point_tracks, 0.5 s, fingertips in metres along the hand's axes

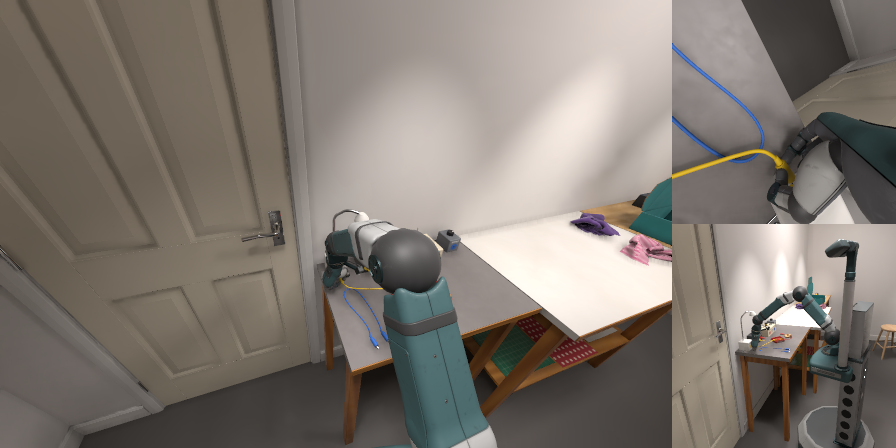R 24 215 846, 46 35 82, -74 67 12, 2, tips 17 35 106, 18 57 108, 7 45 63. Base. Camera 664, 0 -84 -54
0: (325.9, 274.8, 0.748)
1: (343.6, 278.2, 0.845)
2: (339.4, 281.8, 0.847)
3 thumb: (0.017, 0.035, 0.106)
4 index: (0.018, 0.057, 0.108)
5 middle: (0.007, 0.045, 0.063)
base: (0.000, 0.000, 0.000)

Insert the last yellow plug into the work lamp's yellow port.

0: (324.3, 270.2, 0.765)
1: (342.6, 275.9, 0.857)
2: (338.7, 279.1, 0.860)
3 thumb: (0.018, 0.041, 0.104)
4 index: (0.019, 0.050, 0.104)
